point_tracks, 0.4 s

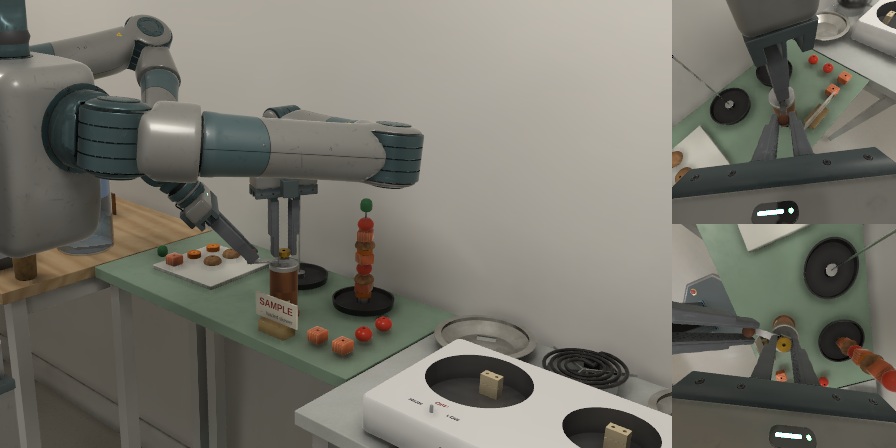R -107 51 1720, -2 95 32, 92 -11 37, 26. L -174 61 1711, 64 68 35, 17 32 -93, 19. Camera 746, 2 -95 -32
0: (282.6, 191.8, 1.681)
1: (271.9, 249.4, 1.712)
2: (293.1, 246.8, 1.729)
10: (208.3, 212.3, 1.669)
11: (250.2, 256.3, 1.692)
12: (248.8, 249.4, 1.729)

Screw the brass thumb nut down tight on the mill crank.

0: (282.6, 191.8, 1.681)
1: (278.3, 247.5, 1.724)
2: (287.1, 248.9, 1.716)
10: (208.3, 212.2, 1.669)
11: (249.8, 254.4, 1.701)
12: (249.1, 250.9, 1.720)
